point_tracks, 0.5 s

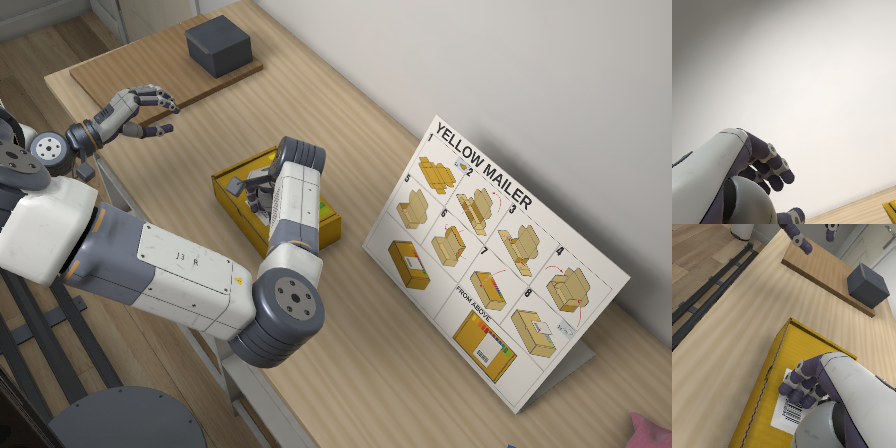R -131 -12 1263, -4 73 68, -49 -61 63, 55, tips 15 11 124, 21 83 125, 4 80 124, -12 83 121, -28 85 109. L -321 -205 1313, 77 1 64, -34 85 40, 24, tips 15 -27 125, 21 -66 125, 5 -66 125, -12 -67 122, -27 -69 110. Base. Camera 1907, 0 -64 -77
0: (262.2, 165.2, 1.181)
1: (273.0, 228.8, 1.239)
2: (255.8, 204.4, 1.286)
3: (0.015, 0.011, 0.124)
4: (0.021, 0.083, 0.125)
5: (0.004, 0.080, 0.124)
6: (-0.012, 0.083, 0.121)
7: (-0.028, 0.085, 0.109)
10: (107.1, 109.4, 1.237)
11: (165.6, 127.3, 1.322)
12: (171.2, 106.3, 1.304)
13: (0.015, -0.027, 0.125)
14: (0.021, -0.066, 0.125)
15: (0.005, -0.066, 0.125)
16: (-0.012, -0.067, 0.122)
17: (-0.027, -0.069, 0.110)
base: (0.000, 0.000, 0.000)

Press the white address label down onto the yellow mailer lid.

0: (277.4, 169.6, 1.118)
1: (288.2, 237.4, 1.173)
2: (268.9, 211.1, 1.223)
3: (0.015, 0.012, 0.125)
5: (0.004, 0.084, 0.126)
6: (-0.013, 0.083, 0.122)
10: (107.7, 109.3, 1.237)
11: (166.0, 127.3, 1.322)
12: (171.7, 106.3, 1.305)
13: (0.015, -0.027, 0.124)
